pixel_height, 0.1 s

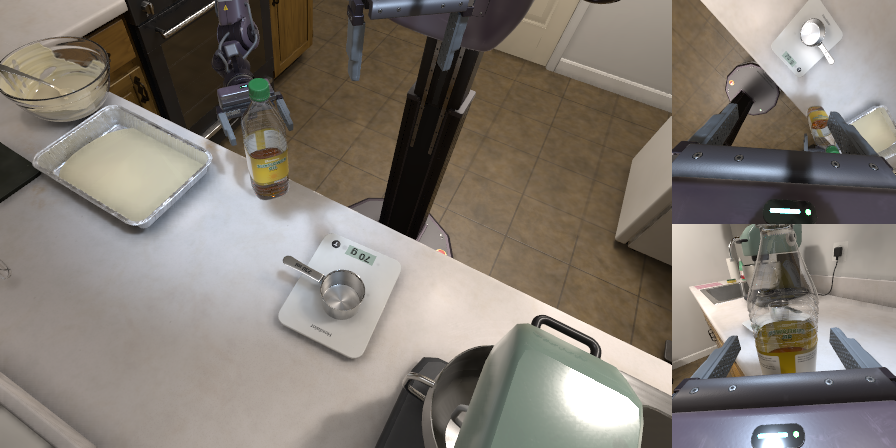R -122 609 654, 41 9 -91, -91 0 -41, 110. L 97 317 472, 0 100 0, -97 0 -24, 110. Camera 750, 4 82 57, 100 -5 0

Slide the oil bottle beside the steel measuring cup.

R264141134501500500484 L400062433
